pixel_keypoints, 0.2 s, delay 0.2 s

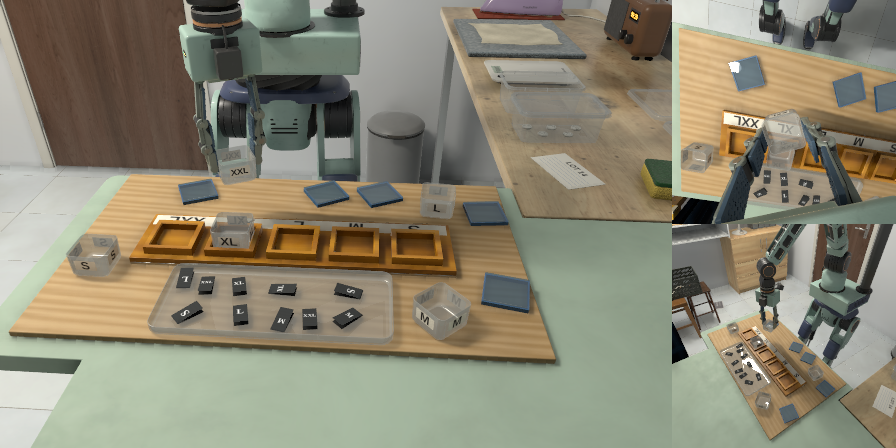R -152 -107 810, 1 82 57, 93 -22 31, 52. Base. Camera 492, 0 -83 -56

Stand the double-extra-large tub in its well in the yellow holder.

R329313441320435457367433433 B500500500
